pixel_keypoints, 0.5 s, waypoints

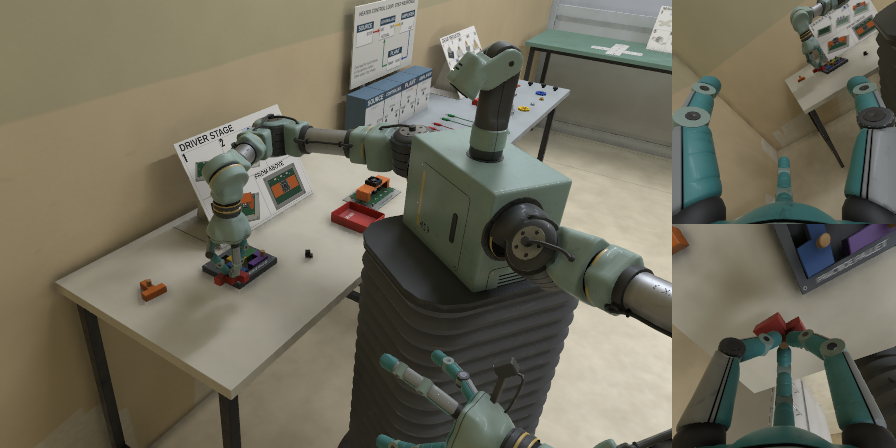R -238 103 1279, -5 86 51, 100 6 -1, 8, tips 0 -12 146, 10 6 146, -10 6 146. L 96 224 768, -74 -31 60, 68 -34 65, 142, tips 0 82 147, 71 -41 147, -71 -41 147. Base. Camera 849, 4 -86 -51

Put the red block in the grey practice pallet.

R389478541388546535396541544t500505498i494496497m506496497 L647814500602699500531793500 B500500500
